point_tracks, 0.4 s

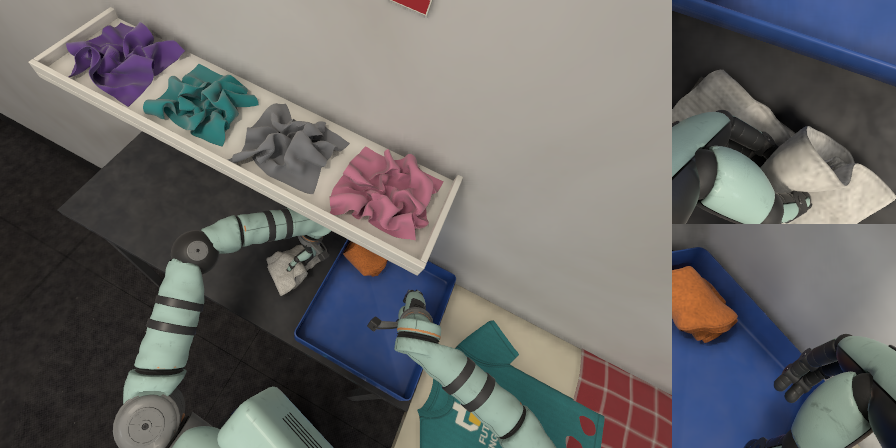R 159 205 847, -12 45 89, 46 -77 45, 43, tips 12 11 105, 17 67 105, 3 67 105. L -121 120 983, -70 68 21, -35 -7 -94, 8, tips 14 -30 104, 18 -50 104, 4 -51 105. Base. Camera 1776, 12 -45 -89
0: (419.2, 296.5, 0.741)
1: (397.5, 321.9, 0.833)
2: (407.4, 298.6, 0.861)
3: (0.012, 0.011, 0.105)
4: (0.017, 0.067, 0.105)
5: (0.003, 0.067, 0.105)
10: (321.0, 237.4, 0.958)
11: (288.3, 267.2, 0.970)
12: (293.1, 266.7, 0.996)
13: (0.014, -0.030, 0.104)
14: (0.018, -0.050, 0.104)
15: (0.004, -0.051, 0.105)
base: (0.000, 0.000, 0.000)

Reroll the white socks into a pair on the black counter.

0: (419.2, 296.5, 0.741)
1: (397.6, 322.0, 0.833)
2: (407.5, 298.6, 0.861)
4: (0.017, 0.066, 0.105)
5: (0.003, 0.066, 0.105)
10: (320.3, 237.3, 0.957)
11: (288.3, 267.0, 0.973)
12: (291.7, 266.7, 0.991)
13: (0.014, -0.034, 0.103)
14: (0.018, -0.048, 0.104)
15: (0.004, -0.049, 0.104)
